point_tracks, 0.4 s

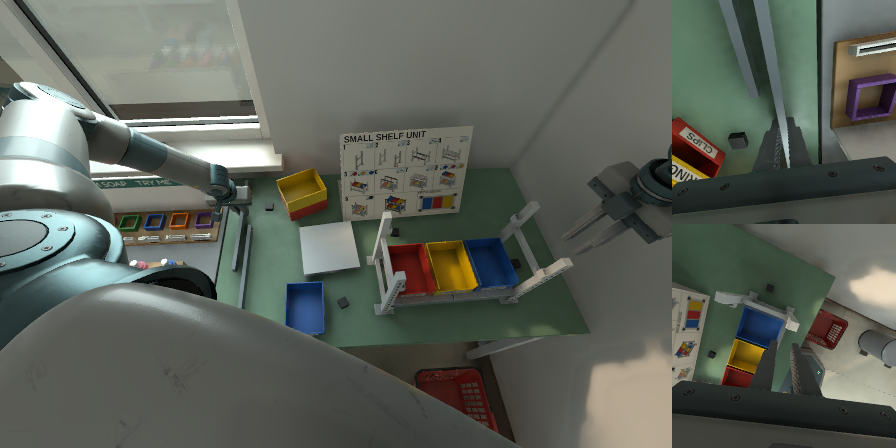R 490 37 585, 0 53 85, 31 80 -51, 22. L -329 -43 1017, -1 29 96, -100 3 -2, 12. Base. Head 27 58. Camera 865, 0 -53 -85
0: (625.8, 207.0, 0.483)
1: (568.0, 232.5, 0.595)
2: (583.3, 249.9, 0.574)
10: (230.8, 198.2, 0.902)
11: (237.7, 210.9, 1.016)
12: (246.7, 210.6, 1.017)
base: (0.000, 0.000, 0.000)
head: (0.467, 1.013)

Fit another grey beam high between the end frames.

0: (626.0, 207.1, 0.483)
1: (568.1, 232.6, 0.595)
2: (583.4, 250.0, 0.574)
10: (226.8, 190.1, 0.865)
11: (236.1, 204.1, 0.980)
12: (242.0, 203.9, 0.981)
